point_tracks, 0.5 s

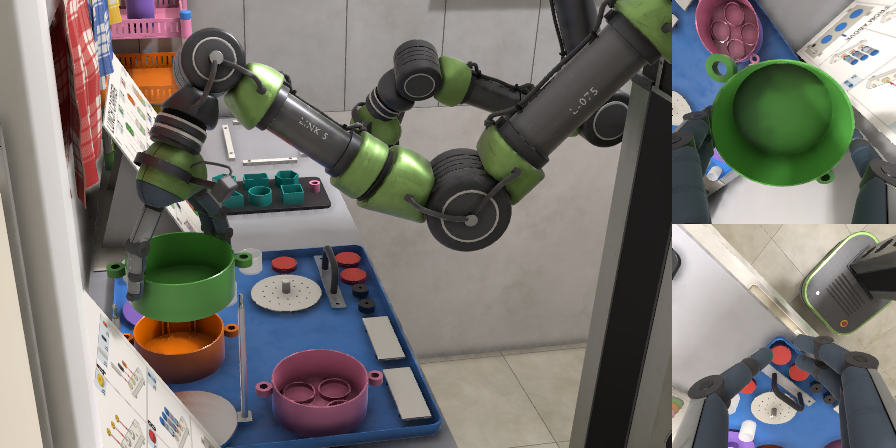R 65 -62 1540, -1 89 45, 87 23 -43, 21, tips 0 -20 145, 12 19 146, -12 19 146. L -187 46 1046, -1 89 45, -56 37 -74, 124, tips 0 71 145, 12 -70 147, -12 -70 146. Base. Camera 761, 2 -89 -45
0: (374.5, 122.3, 1.486)
1: (361.6, 184.8, 1.549)
2: (382.8, 189.8, 1.531)
3: (0.000, -0.020, 0.145)
4: (0.012, 0.019, 0.146)
5: (-0.012, 0.019, 0.146)
10: (170.2, 168.6, 0.991)
11: (133.0, 287.3, 0.993)
12: (217.8, 238.5, 1.099)
13: (0.000, 0.071, 0.145)
14: (0.012, -0.070, 0.147)
15: (-0.012, -0.070, 0.146)
base: (0.000, 0.000, 0.000)

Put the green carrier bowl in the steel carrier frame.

0: (374.6, 122.3, 1.486)
1: (361.6, 184.7, 1.549)
2: (382.9, 189.8, 1.531)
10: (167.1, 191.1, 0.997)
11: (134.1, 306.1, 1.003)
12: (210.1, 261.1, 1.099)
13: (0.000, 0.061, 0.148)
14: (0.012, -0.061, 0.149)
15: (-0.012, -0.062, 0.149)
